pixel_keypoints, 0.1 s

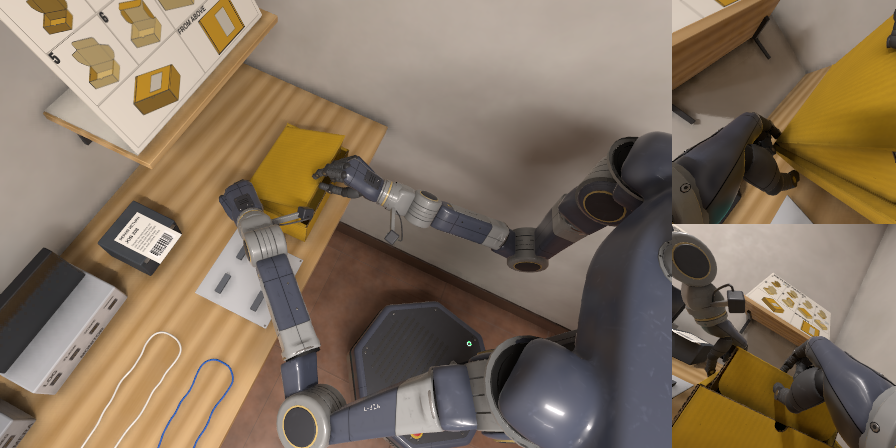R -35 -97 888, -87 -3 49, -37 -60 -71, 6, tips 16 33 122, 16 64 124, 6 43 69, -10 40 61, -21 39 55. L -208 -48 921, -22 10 97, 41 91 -1, 30, tips 15 -16 124, 15 -79 125, 6 -44 74, -10 -40 66, -22 -39 59. Base. Camera 889, 11 -43 -90

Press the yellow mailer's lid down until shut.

R532434504488447511482432507t500499500i500500499m500500502r500500502l500500501 L411454500416480500408455500t500500500i501502500m500500500r500500500l500500500 B500500500
